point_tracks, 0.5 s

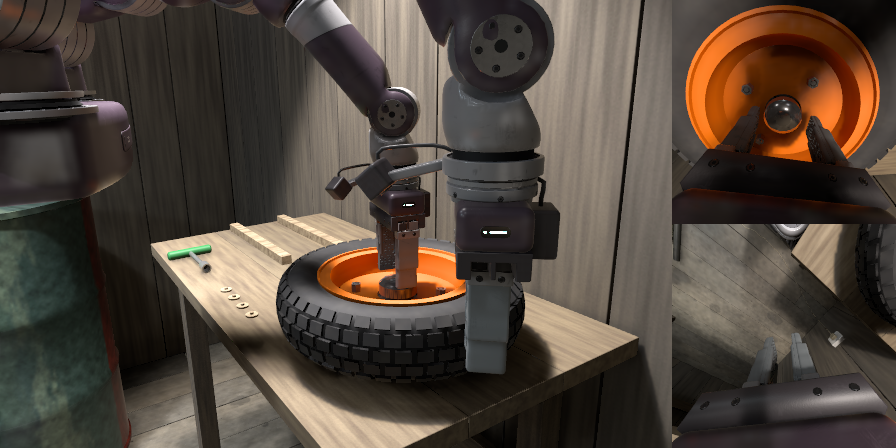R 118 96 408, 4 96 26, 21 -26 94, 23. L 88 66 747, 4 96 27, -24 -25 94, 66. Base. Camera 380, -4 -96 -27
0: (489.5, 196.6, 0.377)
1: (485.3, 358.6, 0.388)
2: (481.7, 332.2, 0.429)
10: (394.6, 187.5, 0.715)
11: (385.5, 259.1, 0.788)
12: (406.4, 279.3, 0.707)
base: (0.000, 0.000, 0.000)

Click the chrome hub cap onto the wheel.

0: (489.3, 196.4, 0.377)
1: (485.3, 358.4, 0.388)
2: (481.7, 332.1, 0.429)
10: (394.4, 184.2, 0.715)
11: (390.1, 260.6, 0.768)
12: (401.3, 271.0, 0.725)
